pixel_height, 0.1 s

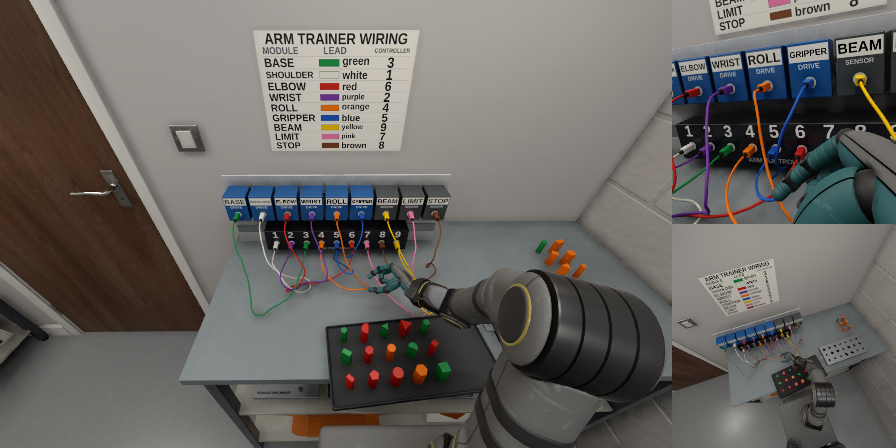R 92 547 430, -81 57 13, 6 -14 99, 13, tips 13 21 104, 13 58 105, 5 36 62. Base. Camera 667, 0 63 77, 100 0 0

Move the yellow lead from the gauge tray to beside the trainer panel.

R371282120500500500501t500500500i500500500m500501500 B503448501
